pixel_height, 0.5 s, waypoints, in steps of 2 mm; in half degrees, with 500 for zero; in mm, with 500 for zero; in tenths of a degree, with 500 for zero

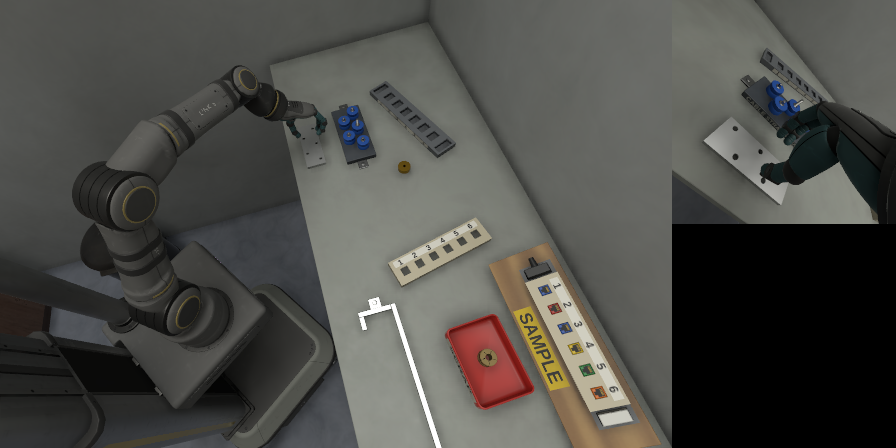R -150 676 578, 0 100 0, 97 0 24, 37, tips 13 15 105, 18 64 105, 4 64 105. Base. Camera 1536, -11 90 43, 99 12 0

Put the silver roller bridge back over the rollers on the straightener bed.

R308135420500500500513t500491500i500508500m500508500 B500500500
